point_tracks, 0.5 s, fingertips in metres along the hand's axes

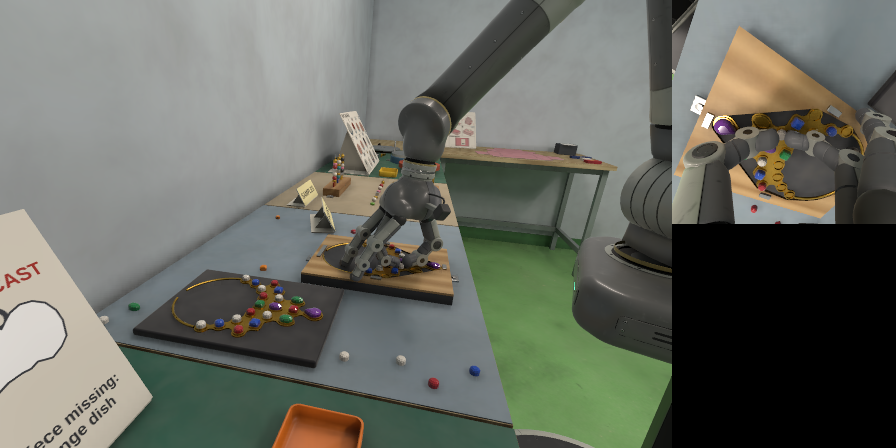R 124 81 719, -13 95 30, -95 -3 -32, 6, tips 0 -18 158, 30 100 173, 0 11 160, -30 100 174. Base. Camera 1134, 5 -94 -33
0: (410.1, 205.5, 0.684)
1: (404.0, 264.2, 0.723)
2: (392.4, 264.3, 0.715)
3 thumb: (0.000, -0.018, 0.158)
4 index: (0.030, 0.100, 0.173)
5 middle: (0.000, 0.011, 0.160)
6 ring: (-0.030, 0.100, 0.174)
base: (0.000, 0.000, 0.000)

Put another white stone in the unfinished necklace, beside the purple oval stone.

0: (407.2, 202.4, 0.680)
1: (404.4, 261.4, 0.722)
2: (389.2, 261.8, 0.712)
3 thumb: (0.000, -0.022, 0.158)
5 middle: (0.000, 0.015, 0.160)
base: (0.000, 0.000, 0.001)
